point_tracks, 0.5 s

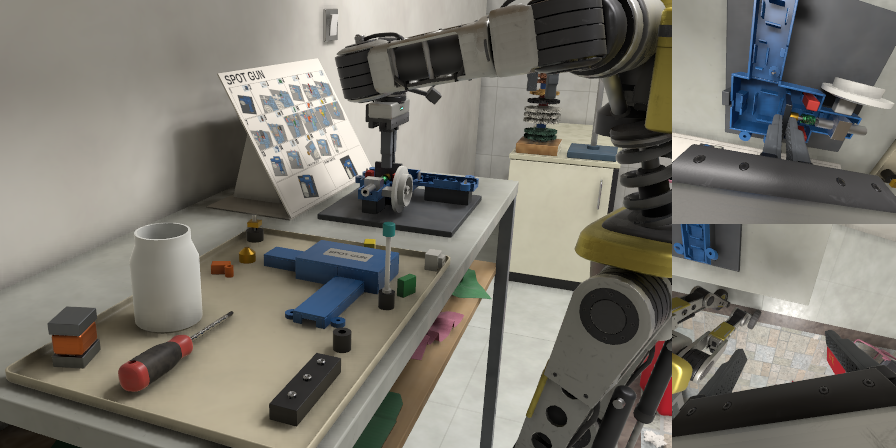R 435 -287 1428, -1 95 31, -4 -31 95, 110. L 104 -126 1347, 0 95 31, -40 28 -87, 8. Base. Camera 391, 1 -95 -31
0: (545.9, 29.2, 1.391)
1: (550.4, 91.9, 1.367)
2: (530.3, 84.4, 1.490)
10: (388.9, 99.8, 1.311)
11: (384.9, 161.6, 1.335)
12: (389.5, 158.8, 1.360)
base: (0.000, 0.000, 0.000)

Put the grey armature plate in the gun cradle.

0: (545.9, 29.1, 1.391)
1: (550.4, 91.9, 1.367)
2: (530.3, 84.3, 1.490)
10: (389.0, 104.7, 1.313)
11: (384.7, 166.4, 1.337)
12: (389.7, 163.3, 1.363)
